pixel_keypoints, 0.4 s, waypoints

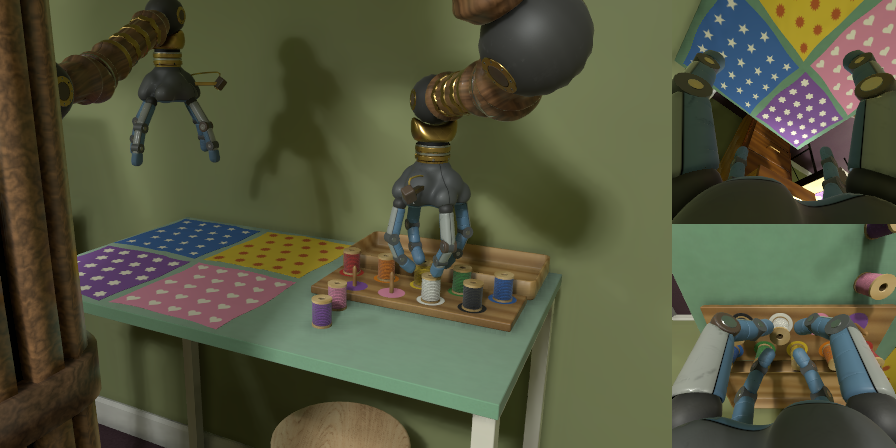R 163 66 1117, 0 96 27, -31 -26 92, 48, tips 0 -34 179, 33 0 179, 0 34 179, -34 0 178. L -356 -160 1378, -1 96 27, 89 12 -43, 195, tips 0 110 179, 110 0 179, 0 -110 179, -110 0 179. Base. Camera 1232, 0 -96 -27

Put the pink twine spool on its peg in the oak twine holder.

R513453501520561499506542503t500498500i502500500m500502500r499500500 L334307500377396500301385500 B500500500
